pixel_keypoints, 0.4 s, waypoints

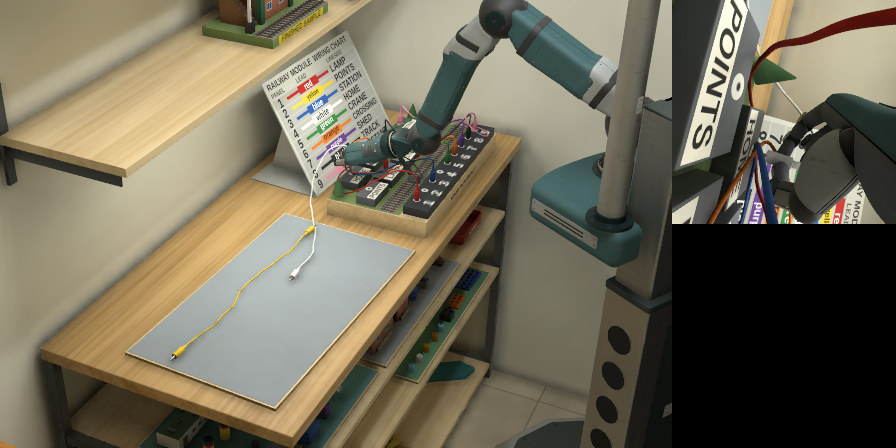R 32 -150 2529, -28 8 96, -95 7 -29, 1, tips 17 35 106, 20 56 109, 6 45 63. Base. Camera 2102, 0 -85 -52

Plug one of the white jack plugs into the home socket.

R528396501515406500509407501t501508497i501492496m500500501
